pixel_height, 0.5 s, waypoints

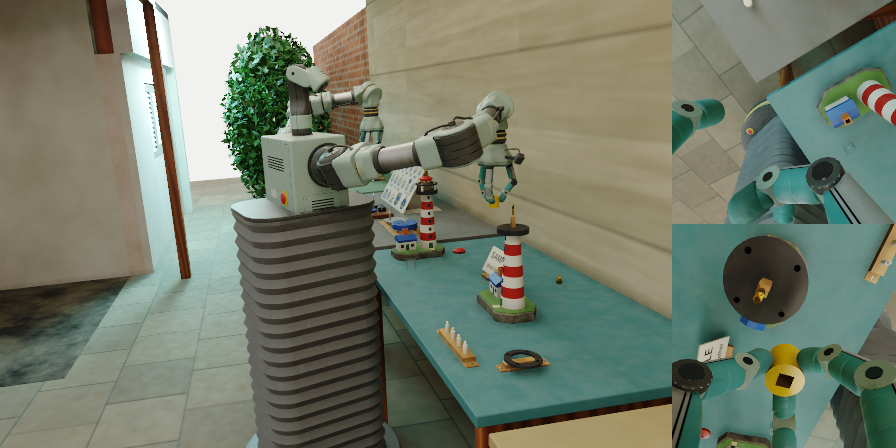R 411 312 1483, -1 100 1, -100 -1 5, 22, tips 0 -18 146, 17 10 146, -17 10 146. L 132 256 2229, -1 100 0, 99 1 14, 77, tips 0 -27 106, 49 -28 147, -49 -28 146. Base. Camera 643, -2 23 97, 100 7 0

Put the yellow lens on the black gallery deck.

R512190353499509499486t500511495i487493493m513493493 L372153386500500500499t500501497i500500500m500500500 B500500500
